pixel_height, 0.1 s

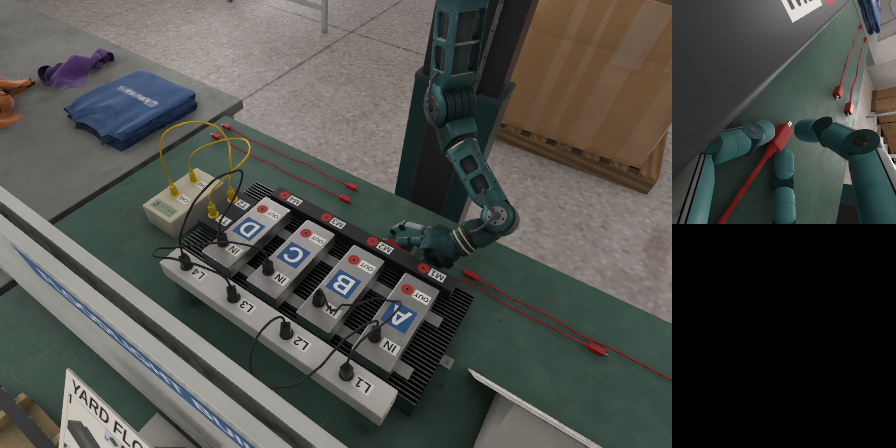R 161 749 626, -69 52 51, 31 -42 85, 21, tips 0 -19 152, 17 10 152, -16 9 152. Base. Camera 769, 2 74 67, 100 -3 0

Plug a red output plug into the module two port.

R394242015500500500492t500504501i496498501m503498501 B500500500
